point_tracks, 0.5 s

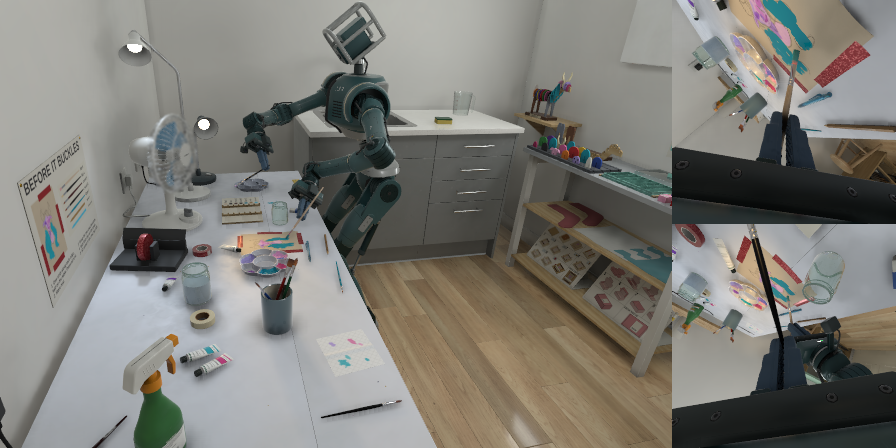R -261 -213 1598, 30 88 -38, 47 21 86, 3. L -118 -28 1488, -15 80 -58, 77 46 43, 7. Base. Camera 685, 3 -91 -42
0: (256.8, 139.2, 1.643)
1: (262.3, 164.3, 1.588)
2: (266.1, 166.4, 1.608)
10: (307.3, 188.5, 1.558)
11: (303.7, 216.6, 1.493)
12: (297.4, 212.9, 1.482)
base: (0.000, 0.000, 0.000)

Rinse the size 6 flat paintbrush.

0: (256.7, 139.3, 1.643)
1: (262.5, 164.6, 1.589)
2: (265.8, 166.3, 1.606)
10: (299.1, 194.6, 1.508)
11: (294.3, 223.4, 1.442)
12: (289.4, 220.6, 1.434)
